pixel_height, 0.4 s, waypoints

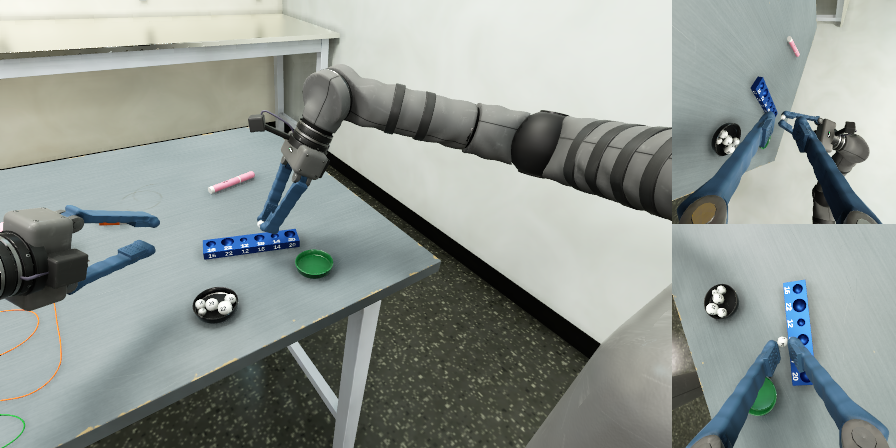R -95 417 576, -42 88 -21, -34 6 94, 12. L -250 347 432, 37 40 84, 20 -92 34, 26. Camera 487, 4 58 81, 100 -6 0

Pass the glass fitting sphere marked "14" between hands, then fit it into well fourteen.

R276214068523484468498 L141234140
